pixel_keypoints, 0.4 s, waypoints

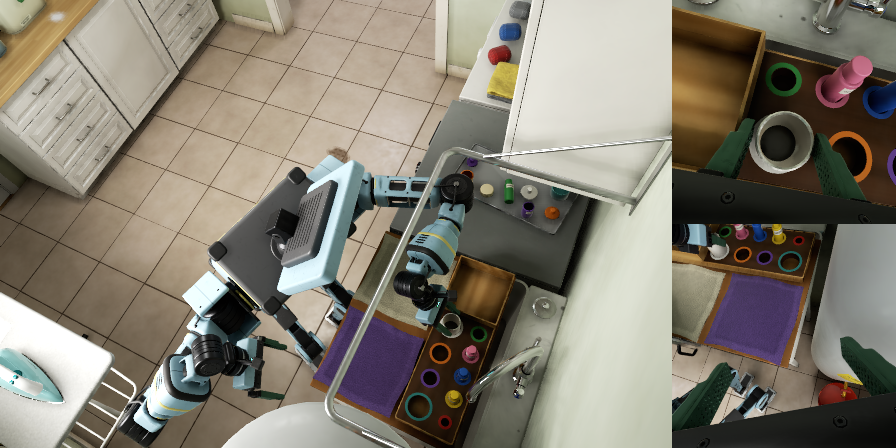R -138 364 1302, 70 35 63, 0 88 -48, 110. L 332 283 1522, 63 58 52, -44 82 -37, 59. Base. Camera 1596, -16 -47 -87

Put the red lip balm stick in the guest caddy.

R404705500 L584600479601651479612615480
